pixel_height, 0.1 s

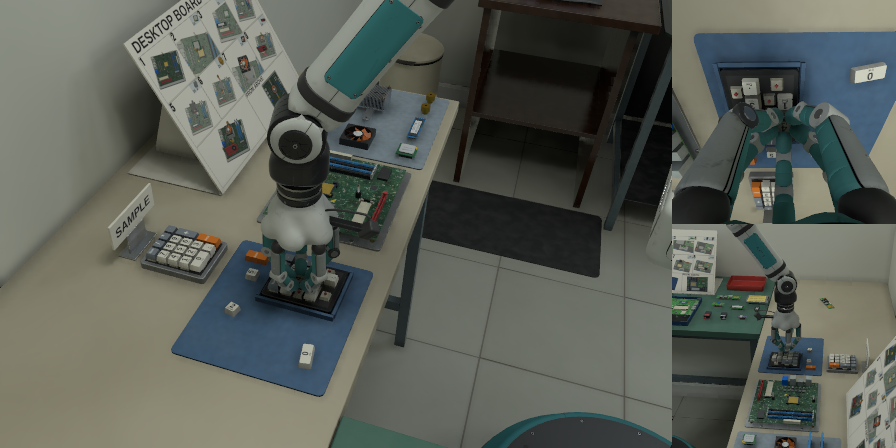R -30 695 707, 0 100 0, -95 0 -30, 13, tips 0 -15 147, 15 -5 146, 9 12 146, -9 12 146, -14 -5 145. Camera 749, 2 64 77, 100 -3 0

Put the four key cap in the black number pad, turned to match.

R299278049500499500487t500502498i498500499m498497498r503496498l501501499
